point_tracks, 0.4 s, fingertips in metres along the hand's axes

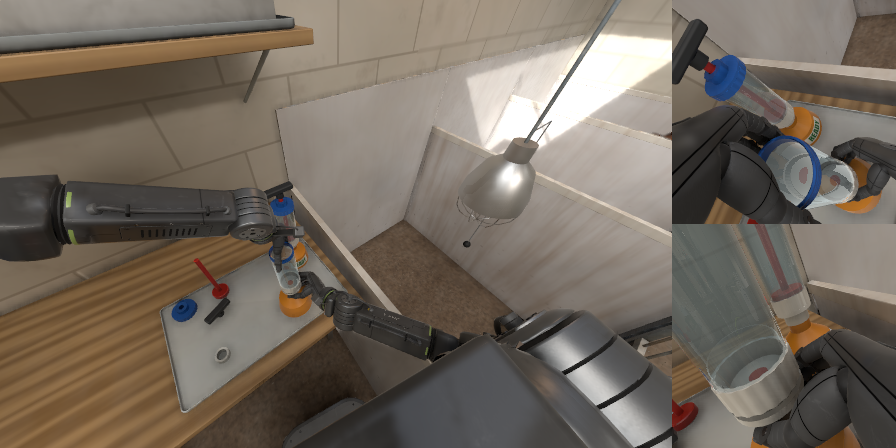R -132 190 681, -90 28 34, 3 -74 68, 34, tips 13 11 104, 17 58 105, 4 57 106, -10 61 102, -23 61 91. L -134 75 551, 1 83 56, 5 56 -83, 76, tips 13 5 105, 18 -84 105, 4 -84 105, -11 -84 102, -24 -84 88. Base. Camera 1570, 0 -69 -73
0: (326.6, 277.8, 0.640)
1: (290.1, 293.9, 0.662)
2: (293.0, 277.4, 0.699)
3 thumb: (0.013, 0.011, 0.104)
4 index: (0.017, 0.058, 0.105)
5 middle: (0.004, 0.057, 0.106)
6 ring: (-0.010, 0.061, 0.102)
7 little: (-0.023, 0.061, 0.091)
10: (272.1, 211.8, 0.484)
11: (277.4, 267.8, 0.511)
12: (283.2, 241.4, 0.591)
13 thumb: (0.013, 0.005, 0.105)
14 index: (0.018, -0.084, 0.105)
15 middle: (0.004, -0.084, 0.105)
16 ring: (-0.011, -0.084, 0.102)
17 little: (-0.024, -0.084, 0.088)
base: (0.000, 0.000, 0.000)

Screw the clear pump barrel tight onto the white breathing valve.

0: (326.7, 277.8, 0.641)
1: (290.6, 291.6, 0.668)
2: (292.7, 279.7, 0.695)
3 thumb: (0.013, 0.046, 0.094)
4 index: (0.017, 0.041, 0.100)
5 middle: (0.004, 0.048, 0.103)
6 ring: (-0.010, 0.057, 0.101)
7 little: (-0.024, 0.058, 0.091)
10: (261.3, 216.1, 0.475)
11: (296.3, 257.9, 0.530)
12: (266.3, 248.7, 0.574)
14 index: (0.018, -0.084, 0.106)
